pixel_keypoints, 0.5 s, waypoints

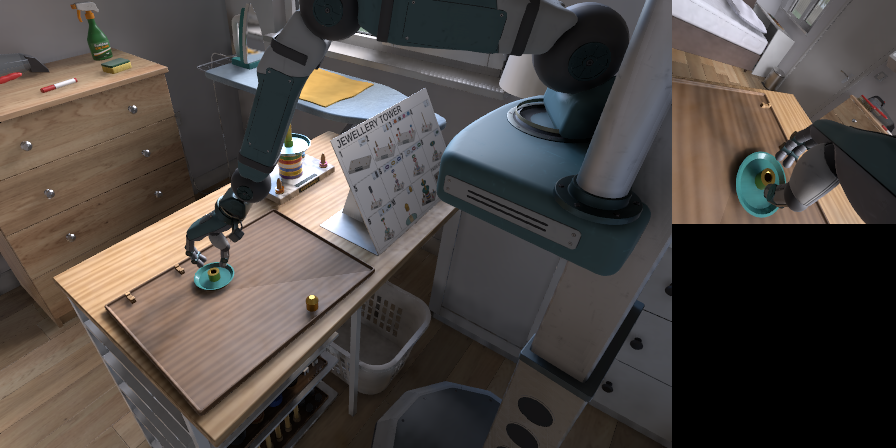R -275 82 962, 1 79 61, -98 -11 14, 34, tips 15 23 124, 24 71 125, 7 71 125. Base. Camera 1534, 0 -79 -61

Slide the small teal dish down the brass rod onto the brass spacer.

R368509524390573522365568522t500500500i500501500m500500500 B500500500
